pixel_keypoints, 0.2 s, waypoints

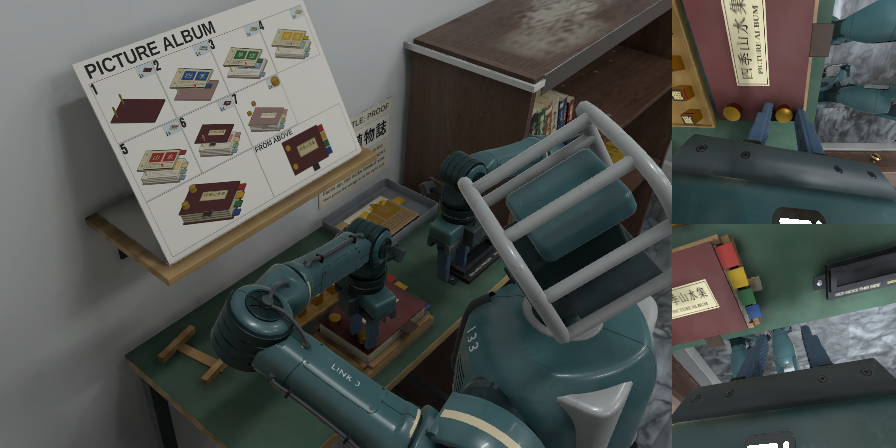R 217 80 1308, 1 80 60, 68 -45 58, 46. L 48 192 1222, 0 80 61, 57 50 -65, 32. Base. Camera 970, 0 -79 -61

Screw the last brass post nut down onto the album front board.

R620485500 L528586500529669507524656493 B500500500
